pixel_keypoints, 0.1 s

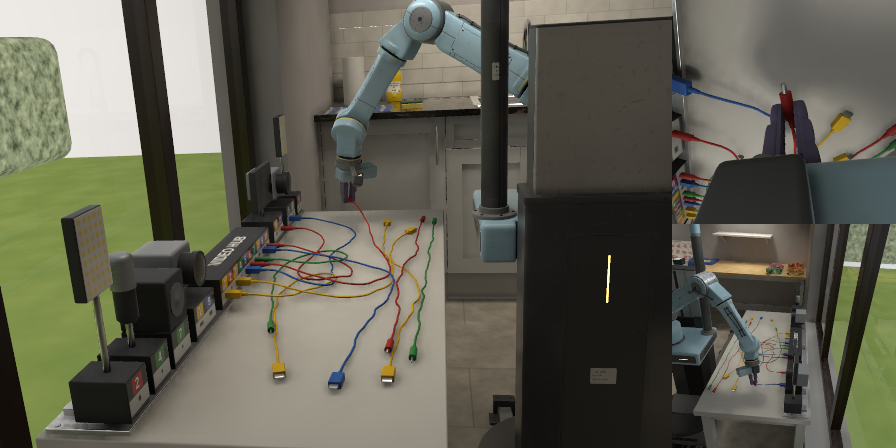R 29 -70 1772, -4 90 44, 90 -16 41, 10. Base. Camera 469, -6 -96 -26

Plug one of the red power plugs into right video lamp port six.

R506394519499458517504456517 B500500500
